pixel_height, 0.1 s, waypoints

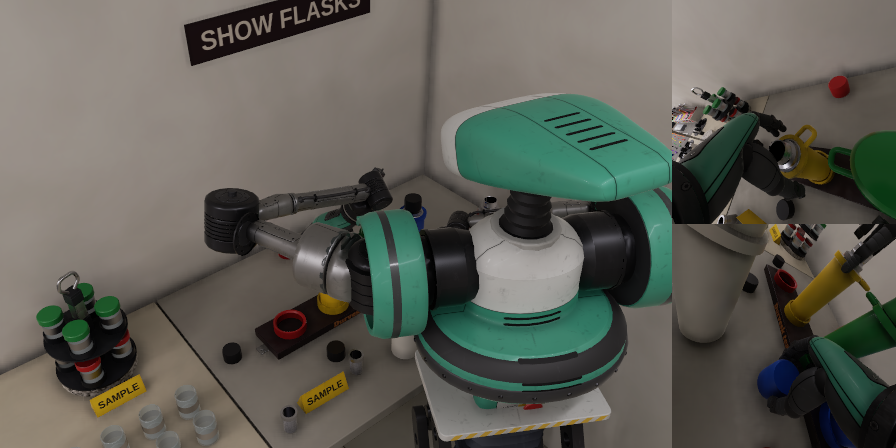R 139 1081 1158, 0 100 1, -100 0 2, 54, tips 15 12 124, 23 81 125, 7 81 125, -10 41 65, -22 39 59. L -43 933 1146, -1 100 1, 96 1 -27, 86, tips 15 4 124, 24 -97 126, 6 -97 125, -10 -41 64, -22 -39 57. Base. Camera 1116, -2 60 80, 100 3 0

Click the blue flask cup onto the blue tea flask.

R408293036500500500493t500502500i500498500m500498500r500500500l500500499 L330251184500500499499t500499500i500501500m500501500r500500502l501500502 B499500500
